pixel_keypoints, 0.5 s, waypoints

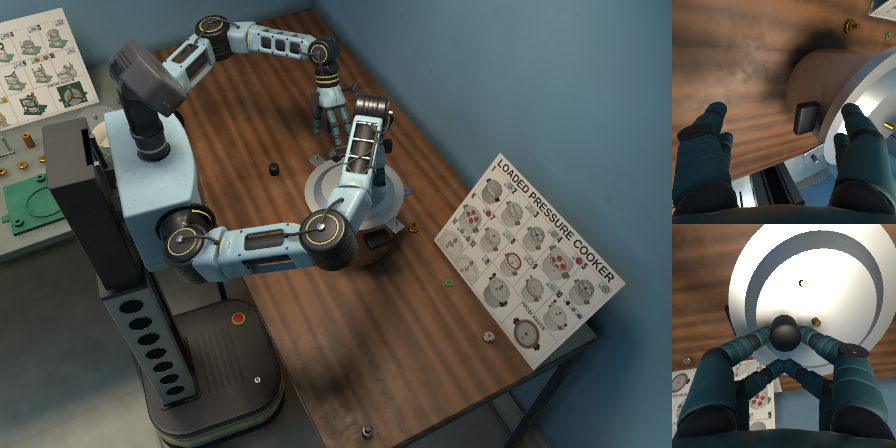R 73 -97 1395, 0 62 79, -30 -75 59, 22, tips 19 -18 130, 19 20 131, -19 5 126, -19 -5 125. L -6 -240 1591, 10 89 44, 44 36 -82, 112, tips 18 66 131, 19 -66 131, -19 -66 131, -19 66 131. Base. Camera 1282, 0 -62 -78

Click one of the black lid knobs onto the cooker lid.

R572424479570484483565471477t500526486i500457471m500476483r500524483 L492300500508374500486357500t500499500i500500500m500500500r500500500 B500500500
